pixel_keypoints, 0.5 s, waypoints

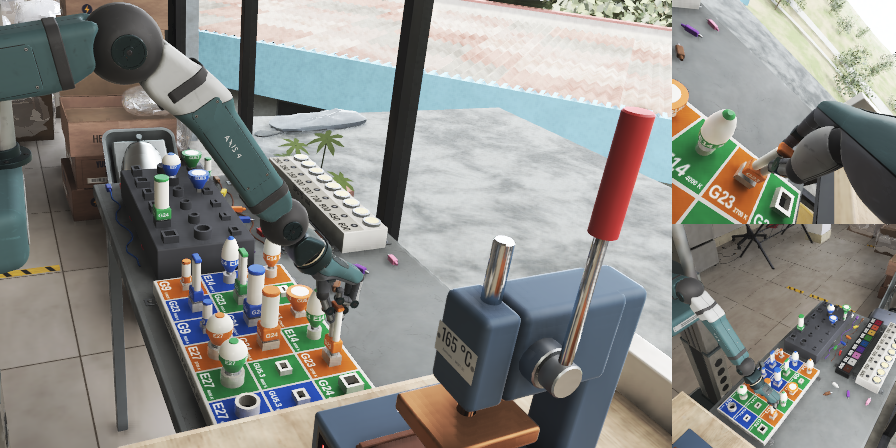R 1 161 1204, -7 90 44, 91 -12 40, 0, tips 15 38 124, 16 55 126, 6 45 63. Base. Camera 787, 10 -90 -42

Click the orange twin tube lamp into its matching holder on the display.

R505553503495642503505639503t502515494i503483493m500500500 B500500500
